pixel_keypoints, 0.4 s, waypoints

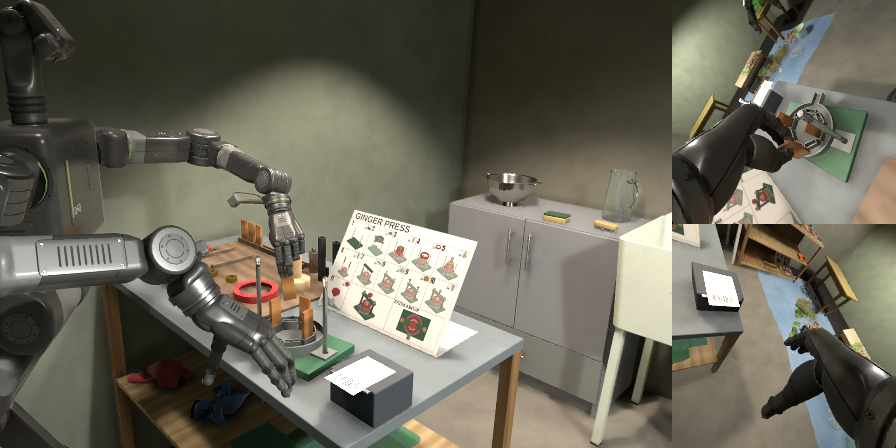R -130 228 798, -1 96 28, 100 2 -4, 96, tips 15 -12 123, 21 106 124, 4 106 125, -13 107 122, -28 104 102. L -121 111 1290, 12 95 28, -23 -25 94, 3, tips 15 -37 124, 24 -55 125, 6 -55 125, -10 -42 56, -22 -42 51. Base. Camera 1434, 1 -96 -28

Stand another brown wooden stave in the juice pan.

R409617501t500500500 L442520485450592481450595486t502481492i498509497m499510495r500500500l500500500 B500500500
